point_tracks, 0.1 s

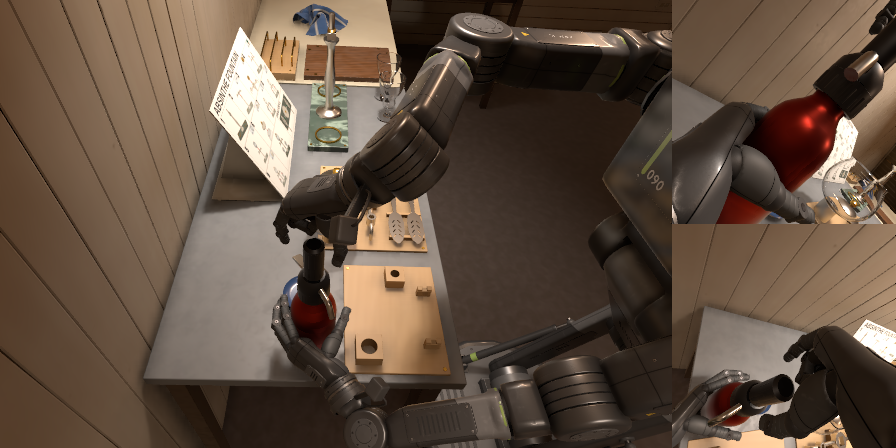R -37 34 601, -4 67 74, -89 -36 28, 48, tips 15 4 124, 15 89 126, 7 44 74, -10 41 66, -21 39 59. L -39 151 759, 4 -73 68, 97 19 15, 96, tips 15 12 123, 21 -104 124, 4 -106 125, -13 -107 121, -28 -105 102. Base. Camera 762, 4 -67 -74
0: (308.8, 184.5, 0.512)
1: (330.1, 255.7, 0.591)
2: (288.9, 237.7, 0.610)
3: (0.015, 0.004, 0.124)
4: (0.015, 0.089, 0.126)
5: (0.007, 0.044, 0.074)
6: (-0.010, 0.041, 0.066)
7: (-0.021, 0.039, 0.059)
10: (308.2, 370.9, 0.677)
11: (344.5, 311.5, 0.768)
12: (281.8, 301.2, 0.750)
13: (0.015, 0.012, 0.123)
14: (0.021, -0.104, 0.124)
15: (0.004, -0.106, 0.125)
16: (-0.013, -0.107, 0.121)
17: (-0.028, -0.105, 0.102)
base: (0.000, 0.000, 0.000)

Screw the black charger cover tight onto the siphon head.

0: (310.5, 171.4, 0.500)
1: (332.5, 245.8, 0.579)
2: (290.0, 228.3, 0.598)
4: (0.015, 0.090, 0.126)
10: (308.3, 370.7, 0.677)
11: (344.5, 311.4, 0.768)
12: (281.8, 301.1, 0.750)
14: (0.021, -0.097, 0.126)
15: (0.004, -0.107, 0.125)
17: (-0.028, -0.104, 0.103)
